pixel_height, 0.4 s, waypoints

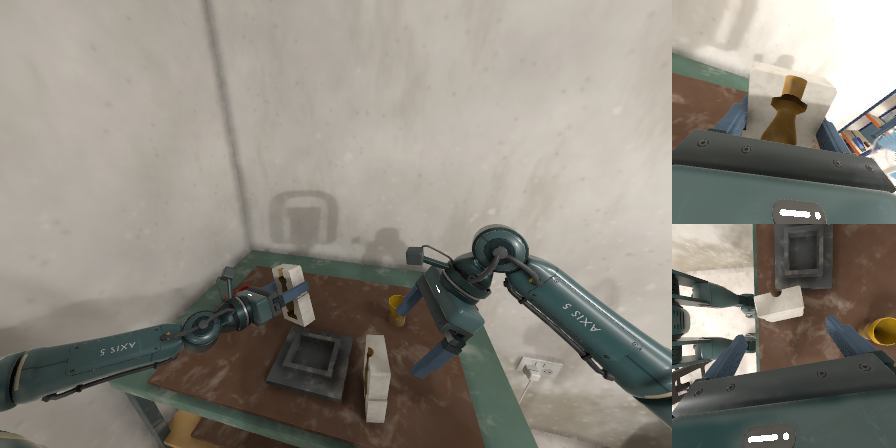R 133 345 282, -47 88 2, 4 0 100, 110. L -109 371 450, 68 8 73, 71 -35 -61, 80. Base. Camera 539, 0 41 91, 100 0 0

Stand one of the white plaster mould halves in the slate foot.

R410335194500500500500 L305301164518465520490 B500500500
